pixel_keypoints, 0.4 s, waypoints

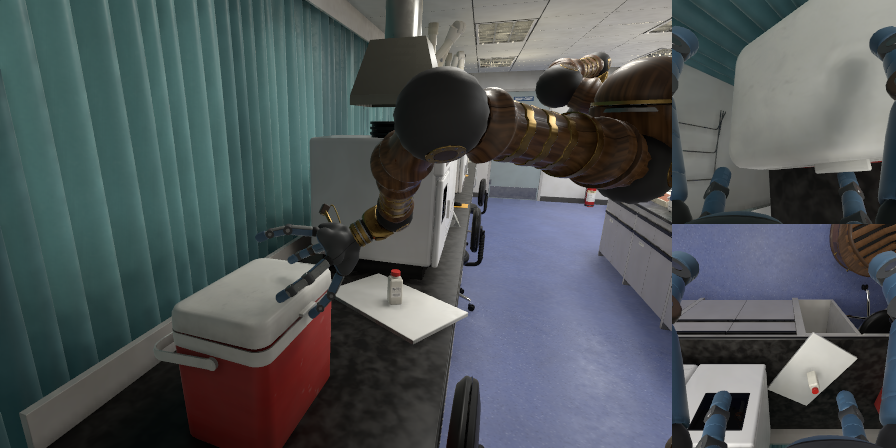R 869 -258 1344, 1 97 26, -91 11 -40, 195, tips 0 -110 179, 109 0 179, 0 109 179, -109 0 179. L -110 120 888, -85 51 12, -1 -26 97, 195, tips 0 110 179, 110 0 178, 0 -109 179, -111 0 179. Camera 737, 0 -96 -26

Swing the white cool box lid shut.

R749337500762388500723392500 L497557507458568506449626507t500499500m500500500r502500500
